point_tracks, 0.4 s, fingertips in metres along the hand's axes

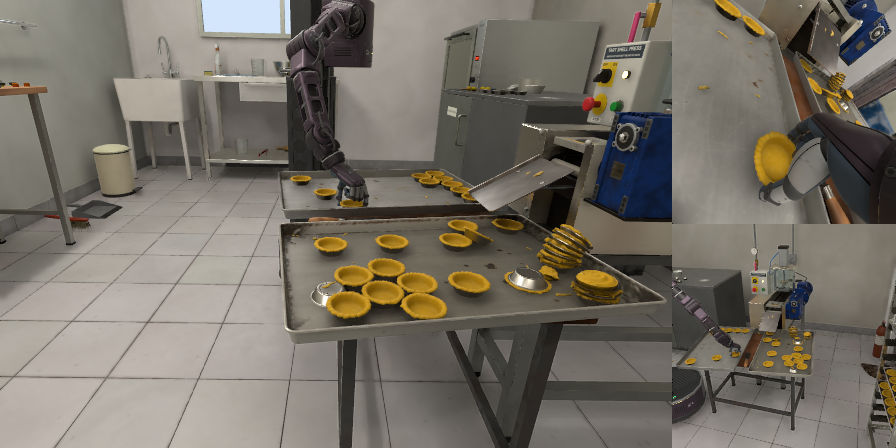R 45 -54 1059, -2 93 37, 89 18 -41, 42, tips 12 2 104, 12 77 105, 5 36 62, -8 34 55, -18 33 50. Base. Camera 359, 2 -93 -37
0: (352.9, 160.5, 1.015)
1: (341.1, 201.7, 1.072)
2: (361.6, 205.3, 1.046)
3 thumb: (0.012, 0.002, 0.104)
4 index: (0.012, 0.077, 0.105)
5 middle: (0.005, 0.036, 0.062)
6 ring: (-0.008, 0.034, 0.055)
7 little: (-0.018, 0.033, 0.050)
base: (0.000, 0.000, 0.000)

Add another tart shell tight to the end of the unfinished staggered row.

0: (353.0, 158.7, 1.013)
1: (343.7, 200.6, 1.067)
2: (359.1, 203.3, 1.047)
3 thumb: (0.012, 0.009, 0.105)
4 index: (0.013, 0.069, 0.106)
5 middle: (0.005, 0.036, 0.058)
6 ring: (-0.008, 0.034, 0.052)
7 little: (-0.018, 0.033, 0.047)
